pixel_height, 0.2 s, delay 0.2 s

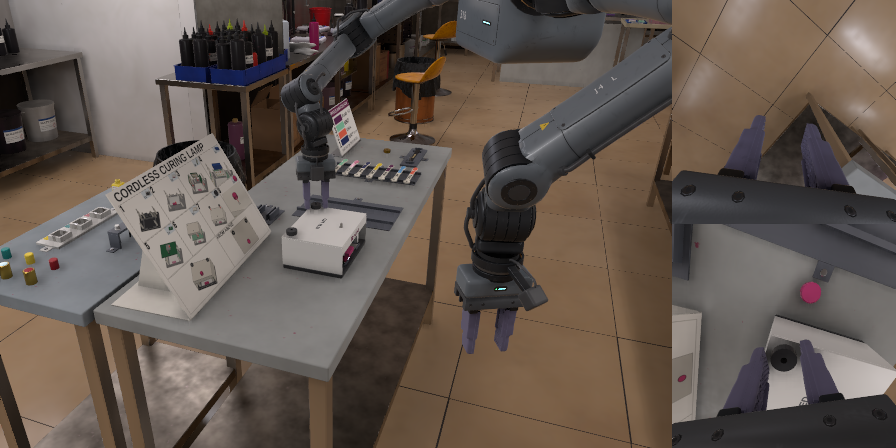R -50 591 1329, 0 100 0, 99 0 15, 35. L 223 527 680, 0 100 0, -99 0 -12, 40. Base. Camera 693, 0 44 90, 100 0 0

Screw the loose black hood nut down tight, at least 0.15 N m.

R315202102500395500500 L484340167500500500500 B500500500
